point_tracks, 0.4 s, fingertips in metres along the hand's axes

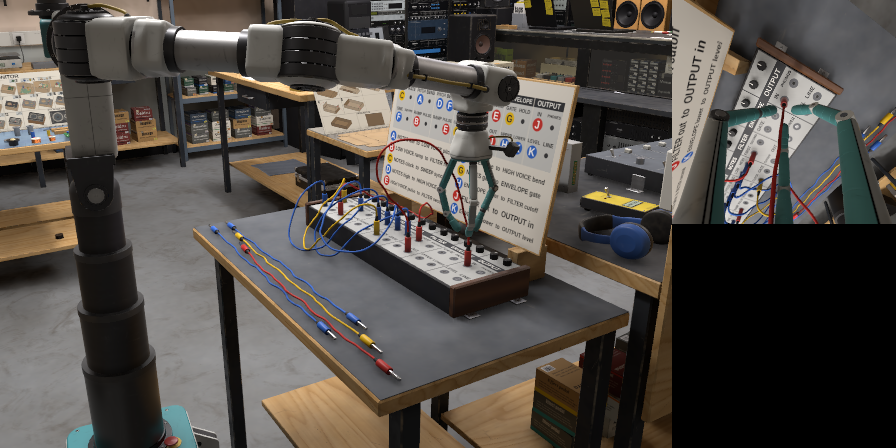R 266 7 1348, 3 94 34, -89 18 -43, 26, tips 0 -19 199, 17 10 199, -17 10 199. Base. Camera 607, -2 -94 -34
0: (469.0, 169.2, 1.308)
1: (475.5, 224.6, 1.358)
2: (457.3, 228.7, 1.339)
3 thumb: (0.000, -0.019, 0.199)
4 index: (0.017, 0.010, 0.199)
5 middle: (-0.017, 0.010, 0.199)
base: (0.000, 0.000, 0.000)

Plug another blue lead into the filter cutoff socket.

0: (432.0, 133.1, 1.312)
1: (439.4, 189.4, 1.364)
2: (421.1, 193.2, 1.344)
3 thumb: (0.000, -0.019, 0.200)
5 middle: (-0.017, 0.010, 0.200)
